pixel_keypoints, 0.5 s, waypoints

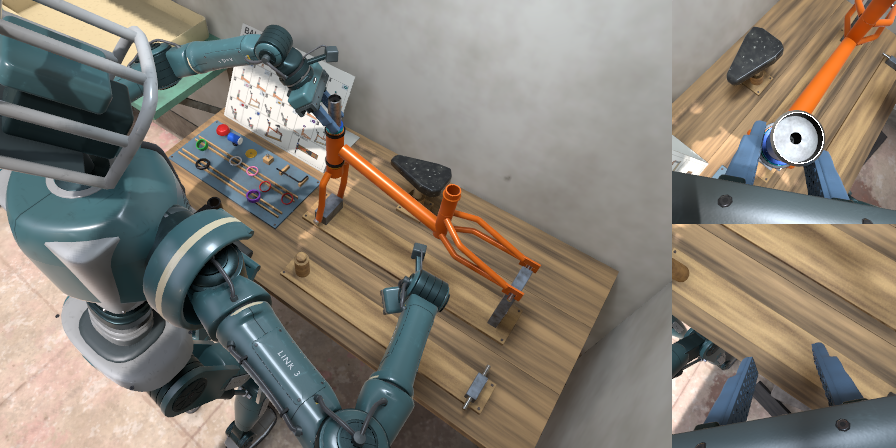R 138 162 993, -5 23 97, 99 -11 8, 54. L -1 -227 1052, 57 56 60, -20 80 -56, 35. Base. Camera 1106, 0 -57 -82

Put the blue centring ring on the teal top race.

R576607500 L465285501495360497502330504 B500501501
